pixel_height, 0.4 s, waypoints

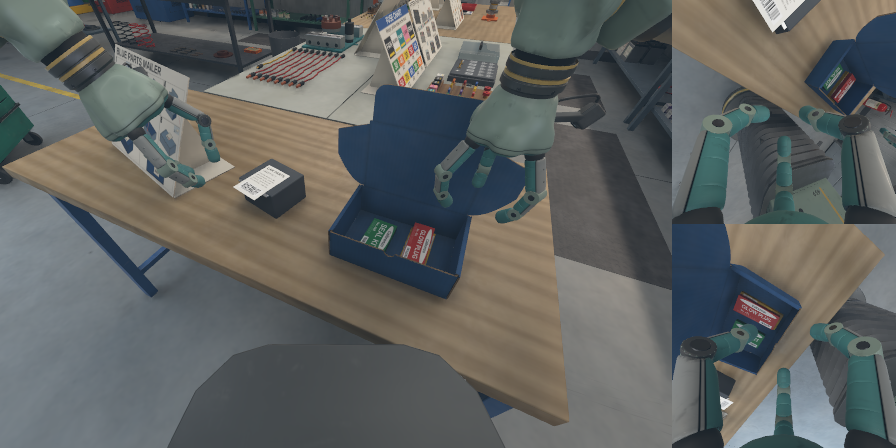R 201 260 304, 0 100 0, -42 0 -91, 68, tips 0 -42 146, 37 21 147, -37 21 146. L -212 247 356, 42 90 9, 64 -37 67, 40, tips 0 28 147, 24 -14 146, -24 -14 146. Base. Head 0 46. Camera 489, 0 72 69, 100 0 0

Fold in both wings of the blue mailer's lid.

R475195229500500500499t500500500i500500500m500500501 L196167241500500500501t500500500i500500500m500500500 B529538368
